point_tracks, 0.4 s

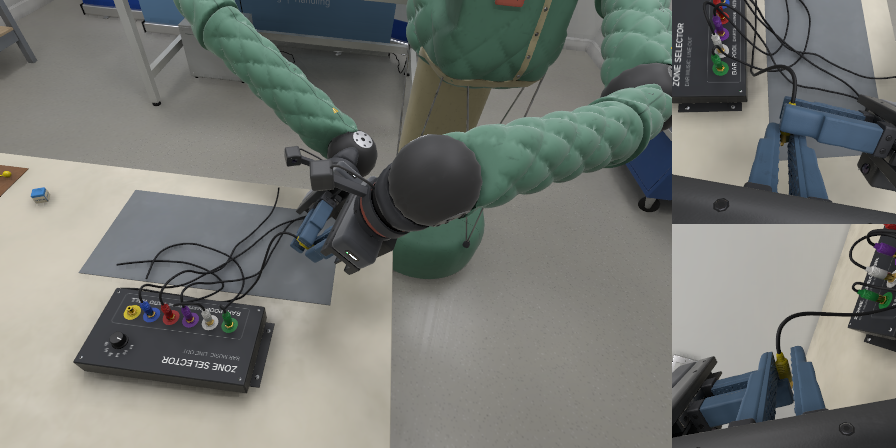R -45 22 515, -36 69 -63, -54 40 74, 14. L -25 34 509, -58 37 73, 35 -70 63, 10. Camera 556, 5 -65 -75
0: (333.5, 185.3, 0.590)
1: (308.8, 234.2, 0.502)
2: (297.4, 243.2, 0.527)
10: (373.8, 214.6, 0.421)
11: (321.3, 240.0, 0.518)
12: (313.2, 255.7, 0.499)

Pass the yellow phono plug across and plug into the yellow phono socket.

0: (333.5, 185.3, 0.590)
1: (306.5, 236.1, 0.507)
2: (299.7, 241.4, 0.522)
10: (374.3, 215.2, 0.422)
11: (323.5, 236.3, 0.524)
12: (310.9, 260.8, 0.494)
